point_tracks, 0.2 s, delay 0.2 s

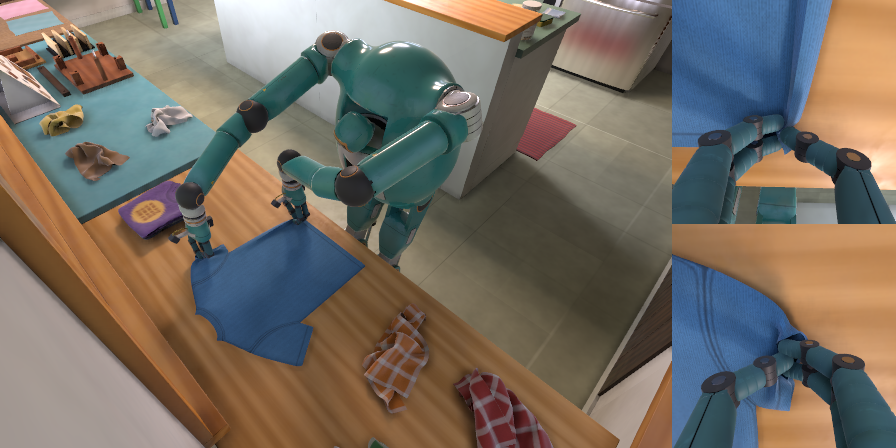R -400 94 1218, -6 72 69, -70 -53 48, 0, tips 0 0 138, 12 3 142, -12 4 141. L -131 -21 1319, 0 67 74, -69 -54 49, 0, tips 0 5 140, 12 -8 143, -12 -8 143. Base. Camera 1761, 0 -67 -74
0: (196.6, 225.8, 1.135)
1: (205.3, 255.9, 1.213)
2: (201.8, 252.2, 1.223)
3: (0.000, 0.000, 0.138)
4: (0.012, 0.003, 0.142)
5: (-0.012, 0.004, 0.141)
10: (292.2, 190.1, 1.230)
11: (293.2, 215.1, 1.324)
12: (297.0, 218.3, 1.314)
13: (0.000, 0.005, 0.140)
14: (0.012, -0.008, 0.143)
15: (-0.012, -0.008, 0.143)
base: (0.000, 0.000, 0.000)

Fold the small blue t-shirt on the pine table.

0: (197.7, 227.6, 1.136)
1: (206.4, 257.6, 1.214)
2: (202.8, 253.9, 1.223)
3: (0.000, -0.005, 0.143)
4: (0.012, 0.006, 0.145)
5: (-0.012, 0.008, 0.145)
10: (292.9, 191.6, 1.229)
11: (293.9, 216.4, 1.324)
12: (297.8, 219.7, 1.314)
13: (0.000, -0.008, 0.133)
14: (0.012, 0.004, 0.138)
15: (-0.012, 0.004, 0.138)
